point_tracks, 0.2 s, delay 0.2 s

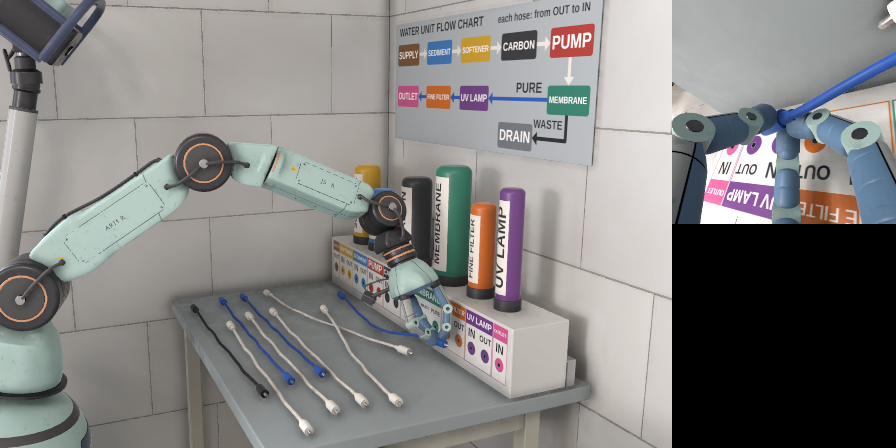R 186 209 1275, 39 91 -13, 65 -18 74, 6, tips 0 -15 145, 5 8 144, -6 7 145. Base. Camera 523, 0 -98 -20
0: (408.9, 276.1, 1.290)
1: (431.1, 337.6, 1.265)
2: (438.7, 333.5, 1.284)
3: (0.000, -0.015, 0.145)
4: (0.005, 0.008, 0.144)
5: (-0.006, 0.007, 0.145)
base: (0.000, 0.000, 0.000)

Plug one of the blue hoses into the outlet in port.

0: (408.5, 268.7, 1.230)
1: (437.4, 330.7, 1.217)
2: (439.7, 326.3, 1.242)
3: (0.000, 0.004, 0.136)
4: (-0.013, -0.007, 0.129)
5: (0.015, -0.009, 0.128)
